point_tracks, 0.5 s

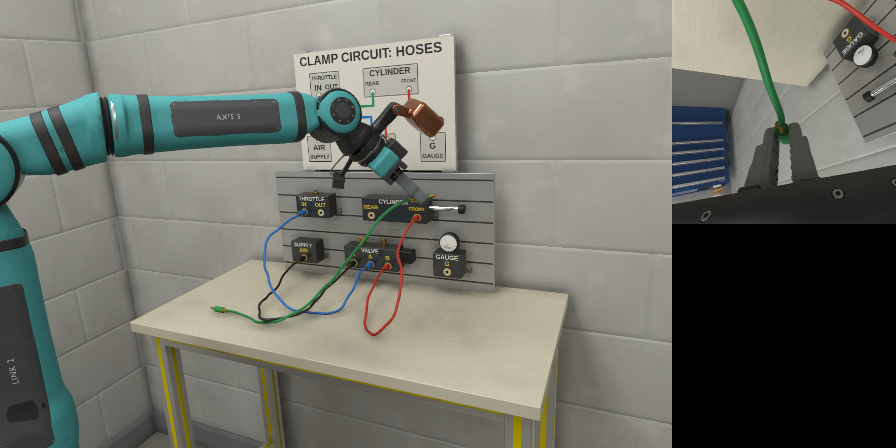R 158 -57 995, 73 61 31, -15 -30 94, 12. Camera 500, -7 -97 -25
0: (372.9, 152.9, 0.958)
1: (420.1, 195.6, 0.980)
2: (415.1, 191.4, 1.010)

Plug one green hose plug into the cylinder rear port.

0: (348.1, 154.9, 1.033)
1: (385.3, 192.7, 1.088)
2: (379.5, 191.3, 1.105)
